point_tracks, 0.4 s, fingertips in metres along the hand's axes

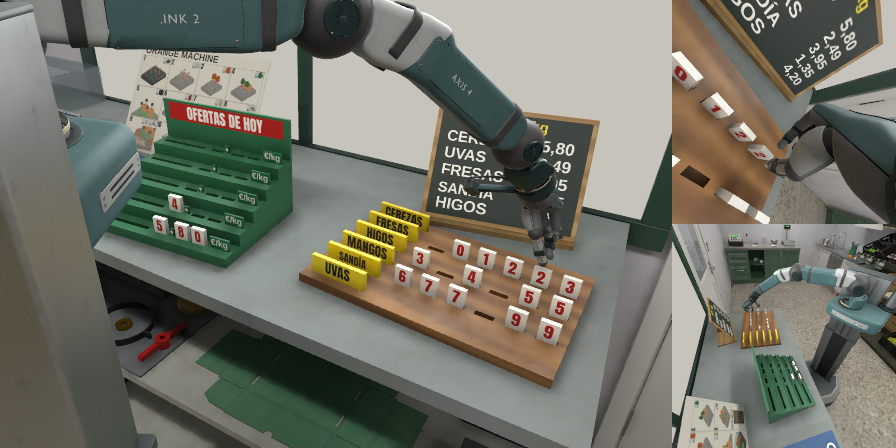R 363 53 906, 18 97 18, 62 -25 74, 10, tips 15 29 124, 15 64 126, 6 43 74. Base. Camera 567, 2 -87 -49
0: (537.6, 185.7, 0.885)
1: (542.1, 256.4, 0.895)
2: (547.7, 251.3, 0.917)
3 thumb: (0.015, 0.029, 0.124)
4 index: (0.015, 0.064, 0.126)
5 middle: (0.006, 0.043, 0.074)
base: (0.000, 0.000, 0.000)

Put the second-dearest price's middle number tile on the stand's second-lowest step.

0: (536.2, 193.9, 0.892)
1: (540.6, 264.0, 0.902)
2: (546.4, 258.6, 0.925)
5 middle: (0.006, 0.044, 0.074)
